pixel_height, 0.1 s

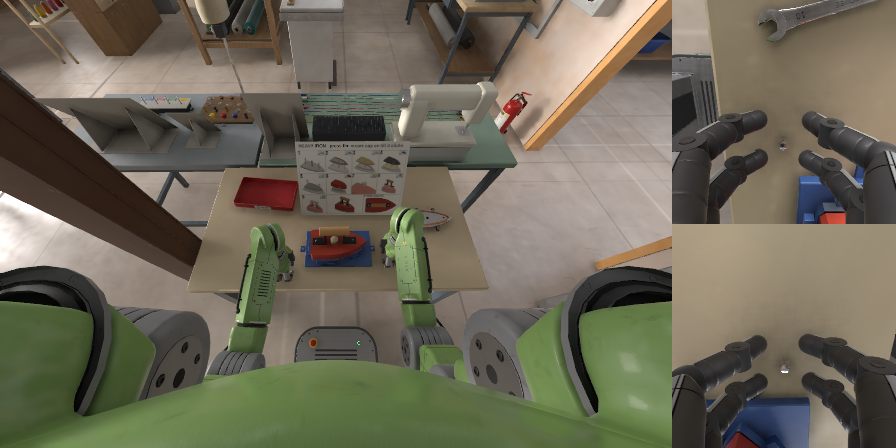R 196 785 309, 0 100 0, 1 0 -100, 24, tips 18 -21 147, 18 20 147, -18 23 147, -18 -23 147. L -181 786 260, 0 100 0, -1 0 100, 27, tips 18 21 146, 18 -21 146, -18 -21 146, -18 21 146. Base. Head 0 60. Camera 820, 0 87 50, 100 0 0

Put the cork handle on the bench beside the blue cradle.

R383251068500500500516t500492500i500509500m500506499r500493499 L283268038500500500509t500504500i500496500m500496500r500505500 E500499
